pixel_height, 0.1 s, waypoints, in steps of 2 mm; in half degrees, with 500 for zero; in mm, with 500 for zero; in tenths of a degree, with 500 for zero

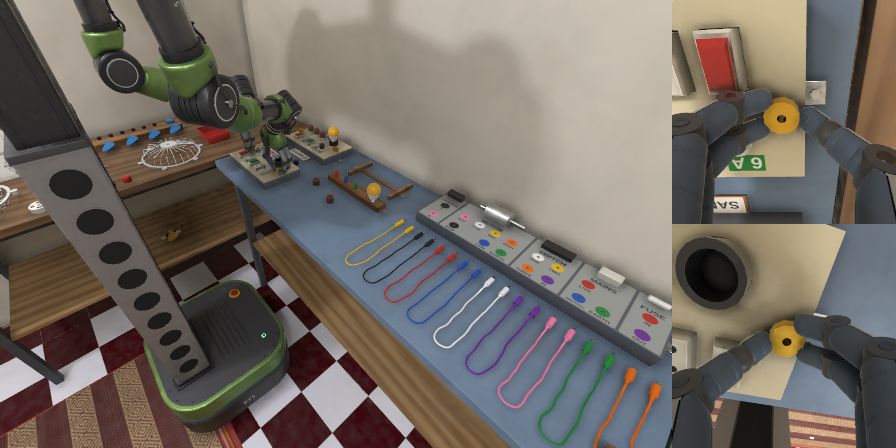R -205 561 955, 3 100 -2, 87 -4 -49, 15, tips 0 -16 144, 12 15 145, -12 15 145. L -355 562 1137, 1 100 -3, -52 3 85, 18, tips 0 18 146, 12 -17 146, -12 -16 147. Base. Camera 1413, 0 65 76, 100 0 0

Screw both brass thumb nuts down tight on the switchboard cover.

R278167426500591499485t500512496i500492498m500491497 L246144426499591499498t500498500i500502500m500502500 B500499500
